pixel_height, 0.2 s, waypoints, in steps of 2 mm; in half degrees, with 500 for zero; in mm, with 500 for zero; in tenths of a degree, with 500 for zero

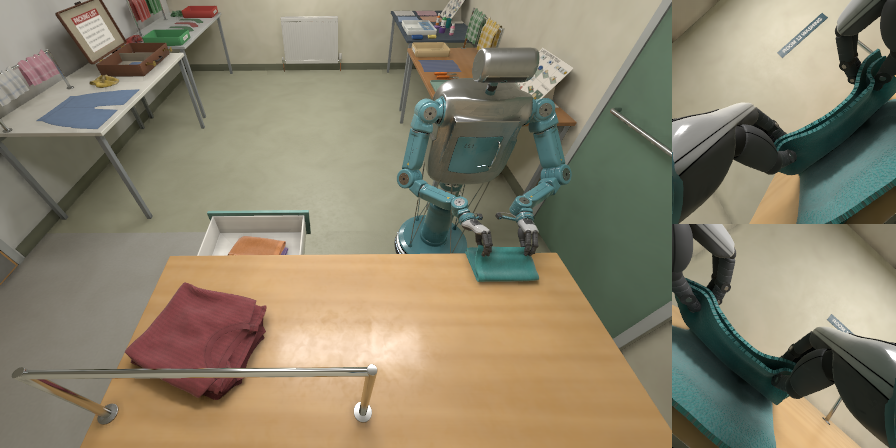R 567 929 740, 12 64 -76, 11 -76 -64, 0, tips 16 40 123, 22 56 125, 5 56 124. L 726 927 740, -12 65 -75, 10 76 64, 0, tips 16 -40 123, 20 -57 125, 4 -54 124. Base. Camera 1793, 0 72 70, 100 1 0

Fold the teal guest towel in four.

R483251432500500500499t501516493i499488495m500496498 L524251432t501483493i500513495m501503498 B500500500
